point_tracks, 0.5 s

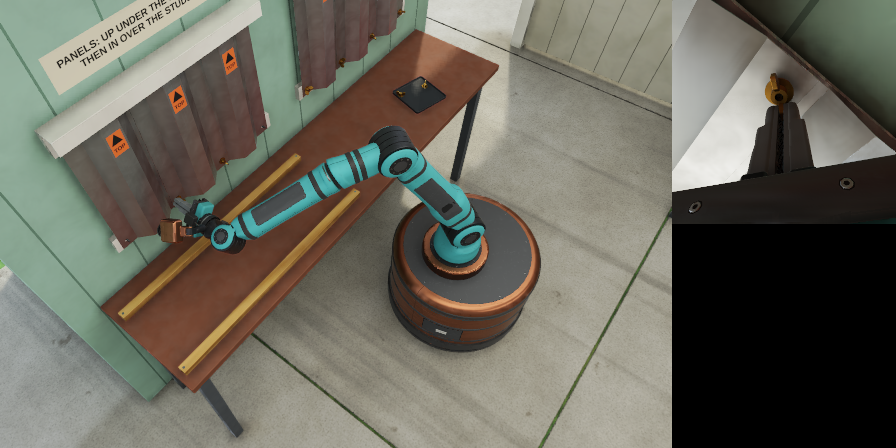R -495 -67 1686, -78 -50 38, -36 85 38, 3. Base. Camera 2289, -3 -57 -82
0: (203.7, 220.8, 1.641)
1: (178.4, 198.7, 1.682)
2: (176.6, 204.9, 1.691)
base: (0.000, 0.000, 0.000)

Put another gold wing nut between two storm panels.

0: (204.9, 218.4, 1.640)
1: (180.4, 196.9, 1.686)
2: (176.8, 202.3, 1.685)
